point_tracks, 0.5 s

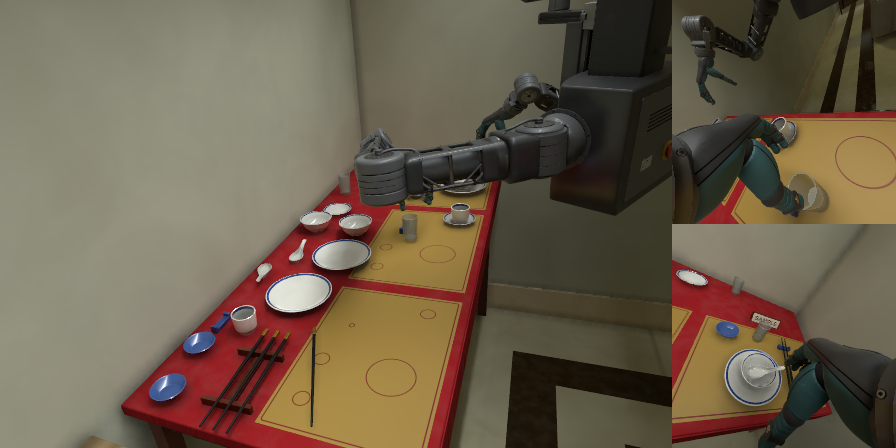R 540 -272 1564, 11 89 44, -61 -29 74, 96, tips 15 -12 123, 21 106 124, 4 106 125, -13 107 122. L 235 -62 1344, 11 90 43, -91 26 -31, 69, tips 15 -5 125, 24 -88 126, 6 -89 126, -10 -40 66. Base. Camera 1435, -11 -89 -44
0: (493.0, 109.2, 1.512)
1: (506.4, 146.8, 1.521)
2: (477.3, 141.5, 1.607)
3: (0.015, -0.012, 0.123)
4: (0.021, 0.106, 0.124)
5: (0.004, 0.106, 0.125)
6: (-0.013, 0.107, 0.122)
10: (412.9, 163.5, 1.292)
11: (401.4, 205.9, 1.330)
12: (427.1, 198.4, 1.357)
13: (0.015, -0.005, 0.125)
14: (0.024, -0.088, 0.126)
15: (0.006, -0.089, 0.126)
16: (-0.010, -0.040, 0.066)
base: (0.000, 0.000, 0.000)

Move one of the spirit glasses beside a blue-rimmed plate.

0: (493.1, 109.1, 1.512)
1: (506.5, 146.8, 1.521)
2: (477.4, 141.4, 1.607)
10: (410.2, 166.8, 1.293)
11: (399.0, 208.9, 1.330)
12: (424.3, 201.6, 1.358)
13: (0.015, -0.007, 0.125)
14: (0.024, -0.089, 0.126)
15: (0.006, -0.088, 0.126)
